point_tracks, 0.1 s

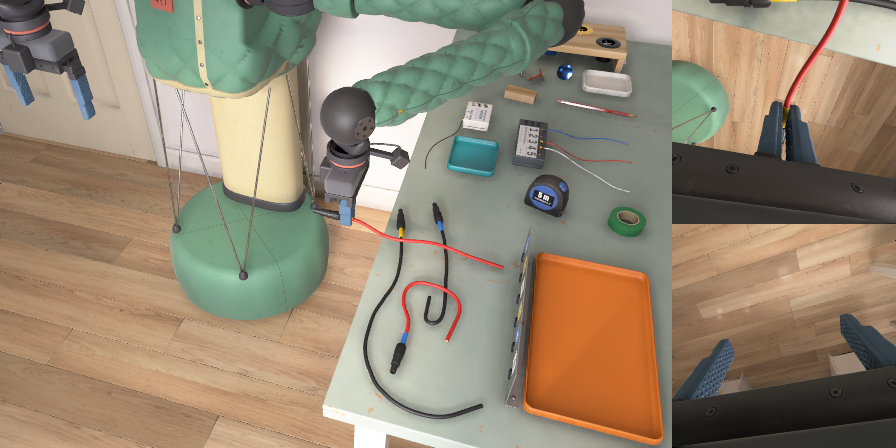R -447 -193 958, 1 73 69, 94 24 -26, 110. L 21 -14 1059, 0 73 69, -30 66 -69, 6. Camera 761, -1 -73 -69
0: (28.7, 31.3, 0.876)
1: (22.8, 94.8, 0.975)
2: (89.3, 109.8, 0.942)
10: (347.4, 161.0, 0.976)
11: (344.6, 219.9, 1.050)
12: (348.7, 210.4, 1.068)

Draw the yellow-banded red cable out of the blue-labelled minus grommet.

0: (28.7, 31.3, 0.876)
1: (22.8, 94.9, 0.975)
2: (89.2, 109.9, 0.942)
10: (347.4, 158.1, 0.974)
11: (345.8, 216.4, 1.050)
12: (349.0, 209.1, 1.063)
